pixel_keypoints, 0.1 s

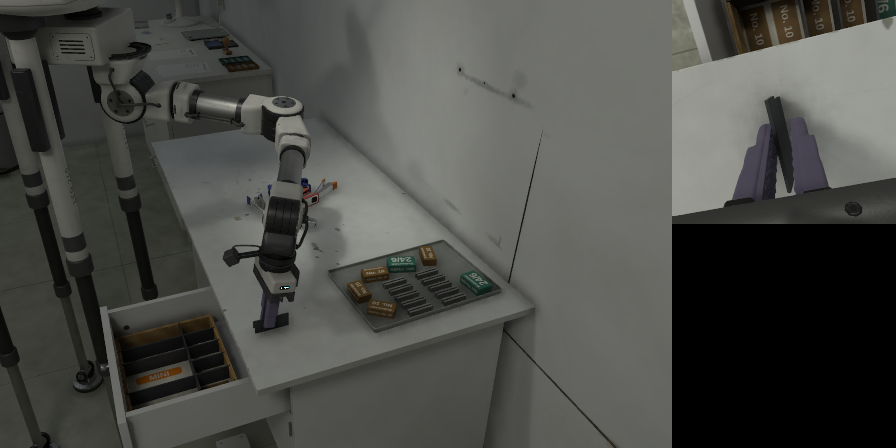R -133 183 1215, -17 89 43, -39 -46 80, 13. Base. Camera 942, 0 -86 -50

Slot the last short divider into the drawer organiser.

R430561493432646499428631499 B500500500
